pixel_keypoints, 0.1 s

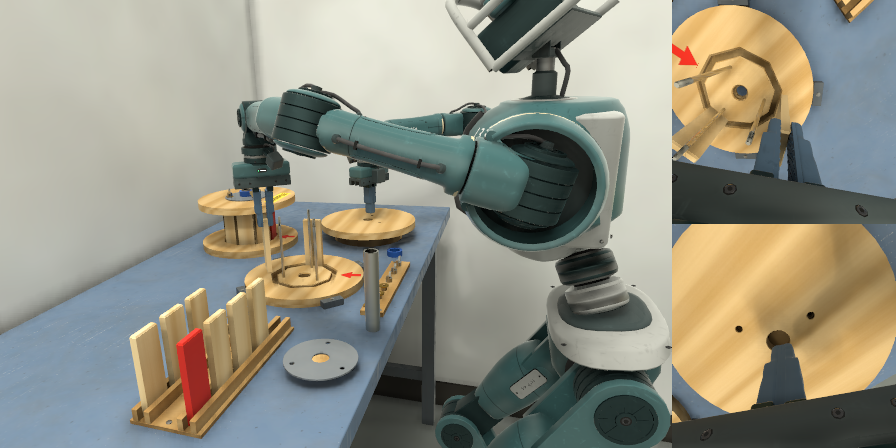R 95 -43 1374, 5 96 28, 73 -23 65, 0. L -146 -8 1021, 4 96 27, -97 11 -23, 9. Base. Camera 424, -5 -96 -28

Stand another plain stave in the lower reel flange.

R532411500 L425417507425503509435501506
